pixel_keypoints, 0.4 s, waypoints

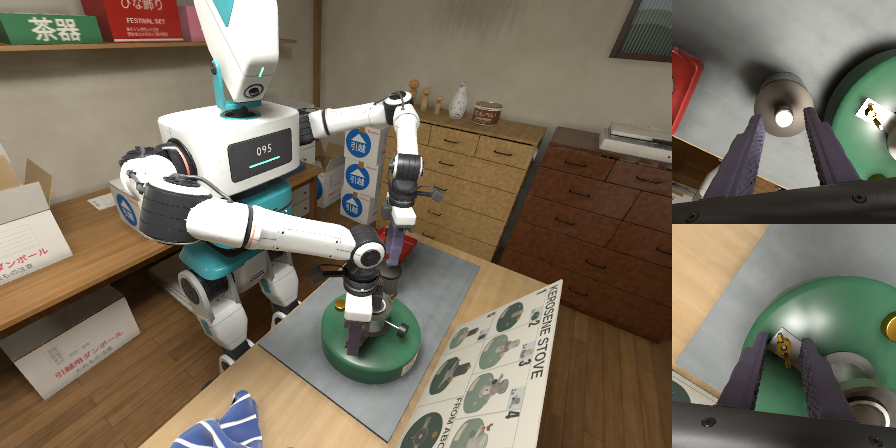R 38 256 694, -4 84 54, 9 -53 84, 34. L 154 85 878, -5 84 54, 4 54 -84, 42. Base. Camera 682, 5 -84 -54

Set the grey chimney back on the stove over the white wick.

R521602479516678482517647482 L560497509 B500500500
